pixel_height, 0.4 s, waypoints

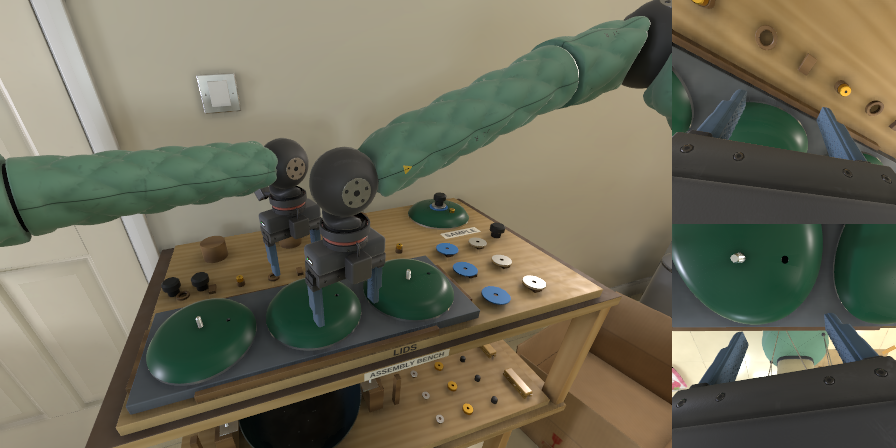R 2 348 374, -1 100 0, 88 1 48, 90. L -99 367 531, 1 100 0, 83 -1 56, 84. Base. Camera 455, -2 47 88, 100 4 0

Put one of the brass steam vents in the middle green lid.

R383266124500486499460 L312245092499470500446 B500500500
